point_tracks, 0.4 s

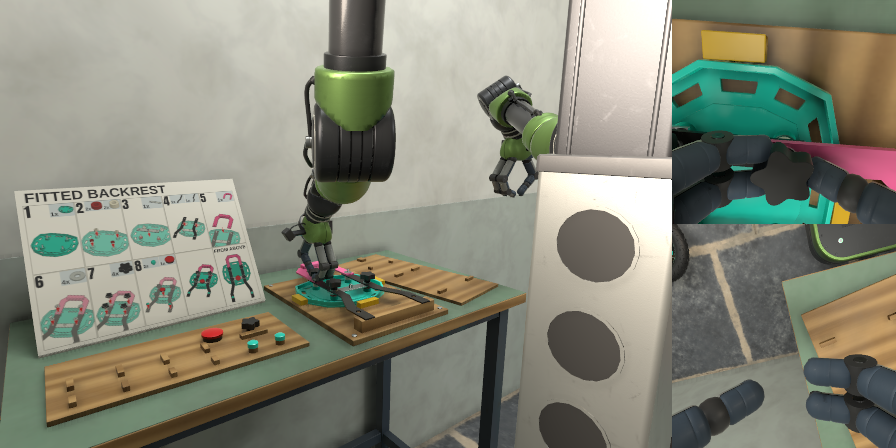R 428 -67 1028, 0 98 20, -90 9 -43, 23, tips 0 -20 129, 12 20 131, -12 20 131. L -46 125 985, 0 98 18, -55 -15 82, 17, tips 0 19 128, 12 -15 130, -12 -15 130. Base. Camera 355, 0 -98 -19
0: (517.5, 144.3, 1.004)
1: (519.9, 194.6, 1.037)
2: (507.0, 195.8, 1.018)
3: (0.000, -0.020, 0.129)
4: (0.012, 0.020, 0.131)
5: (-0.012, 0.020, 0.131)
10: (314.5, 226.3, 0.964)
11: (311.1, 275.6, 1.000)
12: (319.4, 279.6, 0.970)
13: (0.000, 0.019, 0.128)
14: (0.012, -0.015, 0.130)
15: (-0.012, -0.015, 0.130)
base: (0.000, 0.000, 0.000)

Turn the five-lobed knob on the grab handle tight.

0: (517.6, 144.4, 1.005)
1: (520.0, 194.7, 1.038)
2: (507.1, 195.8, 1.019)
4: (0.012, 0.019, 0.131)
5: (-0.012, 0.019, 0.131)
10: (315.0, 226.2, 0.964)
11: (313.3, 274.8, 1.006)
12: (317.6, 280.1, 0.967)
13: (0.000, 0.022, 0.128)
14: (0.012, -0.017, 0.131)
15: (-0.012, -0.017, 0.131)
